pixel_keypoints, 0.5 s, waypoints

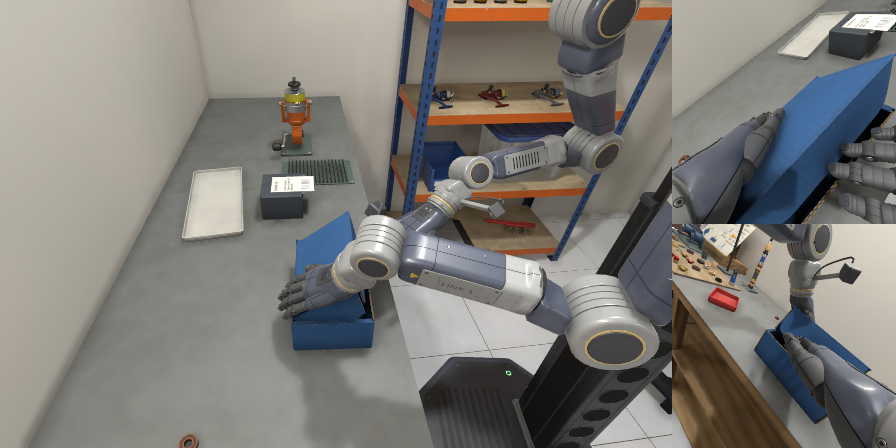R 145 94 768, -21 90 39, -82 6 -56, 30, tips 55 104 74, 27 143 97, 4 154 102, -17 146 96, -40 123 85. L 3 148 706, 24 63 74, 94 3 -33, 29, tips 56 -104 74, 27 -144 97, 4 -153 102, -18 -144 97, -40 -123 84. Base. Camera 616, 1 -79 -61

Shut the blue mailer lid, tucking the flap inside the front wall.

R588500517580575515563579515t500500500i500500500m500500500r497498503l500500500 L504578529507636533485625517t500500500i500503503r500500500l500500501 B500500500
